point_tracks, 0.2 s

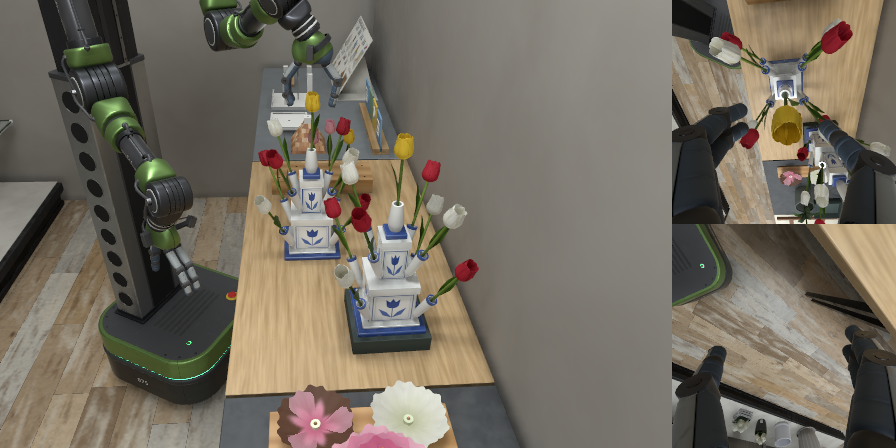R -375 120 1203, 6 87 49, 76 28 -59, 126, tips 0 -75 146, 12 74 147, -12 74 147. L -57 -289 1210, -5 81 58, 99 10 -6, 79, tips 0 49 146, 12 -48 147, -12 -47 147. Base. Camera 873, 2 -82 -57
0: (160.4, 230.0, 1.144)
1: (154.6, 264.7, 1.246)
2: (190.9, 286.0, 1.160)
3: (0.000, -0.075, 0.146)
4: (0.012, 0.074, 0.147)
5: (-0.012, 0.074, 0.147)
10: (311.5, 45.8, 1.141)
11: (331.7, 99.9, 1.208)
12: (289.3, 96.4, 1.213)
13: (0.000, 0.049, 0.146)
14: (0.012, -0.048, 0.147)
15: (-0.012, -0.047, 0.147)
base: (0.000, 0.000, 0.000)

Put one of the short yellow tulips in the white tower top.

0: (160.4, 230.0, 1.144)
1: (154.6, 264.7, 1.246)
2: (190.9, 286.1, 1.160)
10: (311.3, 36.3, 1.130)
11: (331.8, 91.4, 1.196)
12: (288.8, 87.9, 1.202)
15: (-0.012, -0.048, 0.147)
